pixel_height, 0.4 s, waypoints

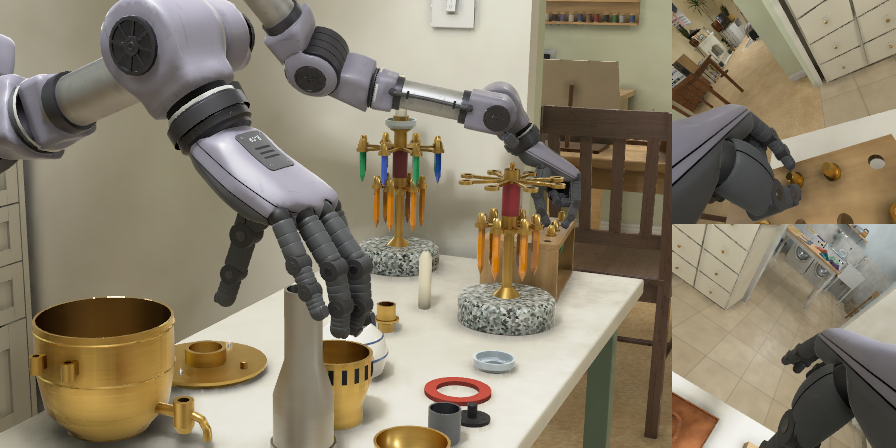R -33 235 771, 0 100 0, 88 0 -47, 96, tips 15 -12 123, 26 105 124, 5 106 125, -16 106 122, -40 102 103. L 383 385 1764, 0 100 0, -100 0 2, 7, tips 15 -31 124, 22 -62 125, 5 -44 75, -11 -40 66, -27 -37 60. Base. Camera 506, 0 22 98, 100 -1 0

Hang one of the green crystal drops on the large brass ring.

R290302270 L555220118500500500494t500494500i500506500m500499500r500501500l500500500
